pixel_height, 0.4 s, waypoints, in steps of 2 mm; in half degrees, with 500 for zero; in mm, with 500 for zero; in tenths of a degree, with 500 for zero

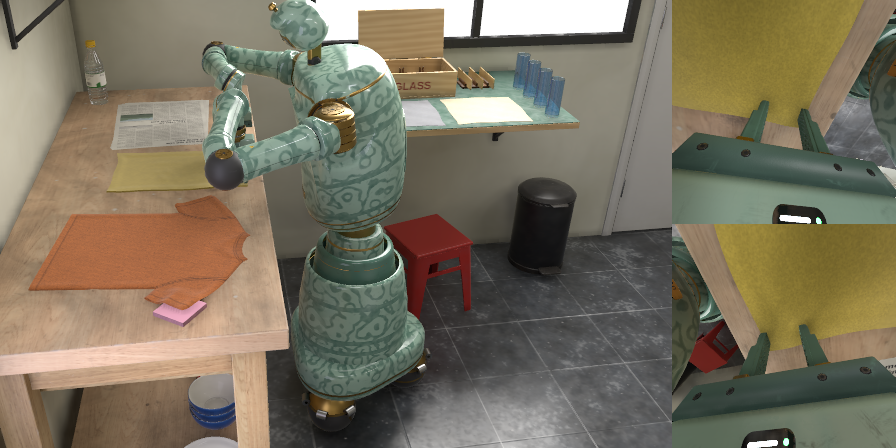R -292 842 1943, 0 100 0, -99 0 -17, 42. L -262 842 1737, 0 100 0, 98 0 17, 42. Base. Camera 1737, 1 49 87, 100 -1 0

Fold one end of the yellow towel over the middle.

R233148446500499500495 L235179446500500499495 B500500500
